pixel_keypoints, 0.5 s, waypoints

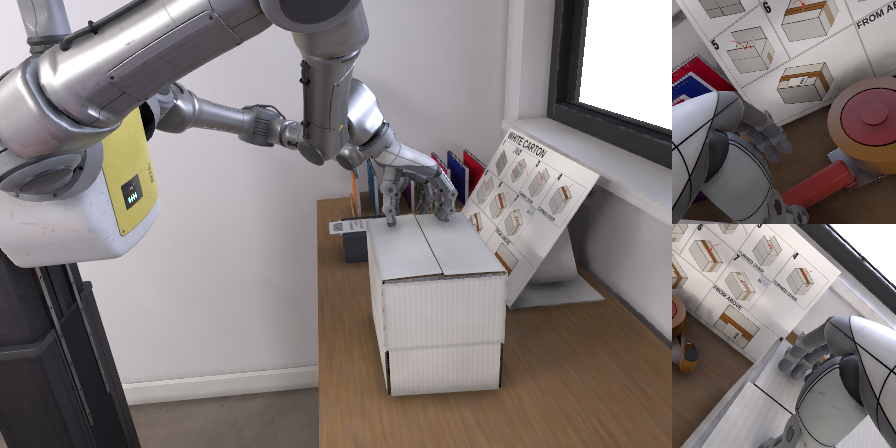R 142 -17 891, 9 92 38, 99 -14 9, 72, tips 11 7 134, 25 96 135, 6 95 135, -12 96 131. L 191 -32 1264, 0 93 36, -96 11 -27, 55, tips 13 -15 134, 25 -87 135, 7 -87 136, -11 -88 132. Base. Camera 1365, -9 -92 -38

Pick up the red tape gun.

R575393502552494502603484502t500498500i500501500m501503502r500500500 L577412498t500500500i500500500r500500500 B500500500
